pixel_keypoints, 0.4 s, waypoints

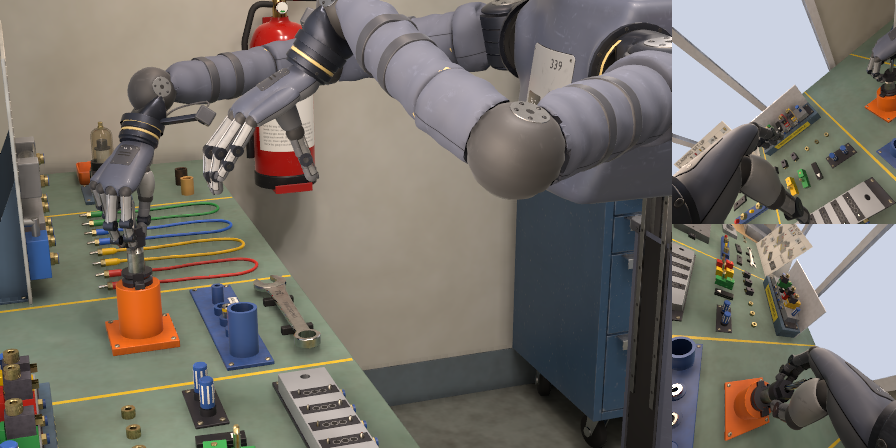R -300 17 1659, 2 94 33, -37 31 -87, 25, tips 15 26 124, 24 67 125, 6 67 125, -10 42 56, -22 42 51. L -87 -57 1336, 2 95 32, 97 -10 23, 96, tips 15 12 123, 21 -106 124, 4 -106 125, -13 -107 122, -28 -104 102. Base. Camera 697, -2 -95 -31

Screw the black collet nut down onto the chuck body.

R292400500308512492288519507t502514496i498495498m500492497r500501500l500500500 L423279500 B500500500
